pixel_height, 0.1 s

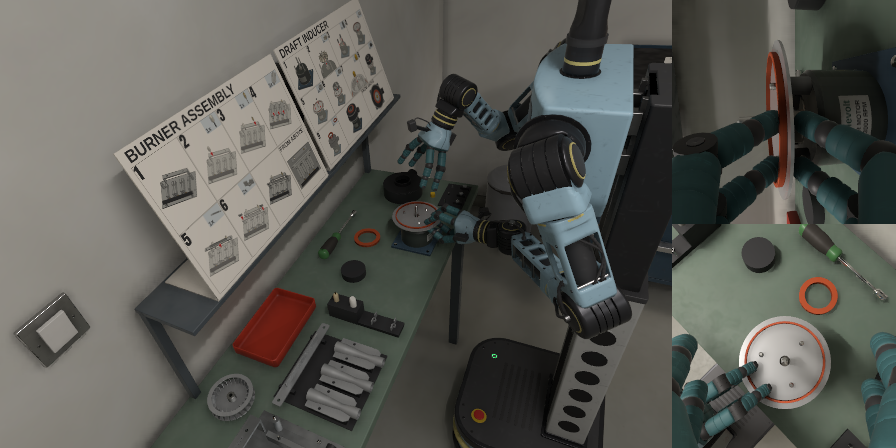R 129 646 999, -47 87 -16, -31 0 95, 112, tips 19 -66 131, 19 66 131, -19 66 131, -19 -65 131. L 161 787 966, -76 17 63, 14 99 -9, 5, tips 19 14 129, 19 -7 129, -19 -8 129, -19 12 130. Base. Camera 876, -8 62 78, 99 13 0

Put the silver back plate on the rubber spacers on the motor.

R417171230500500500499t500500500i500500500m500500500r500499500 L431220089500500500499t500499500i500499500m500499500r500502500
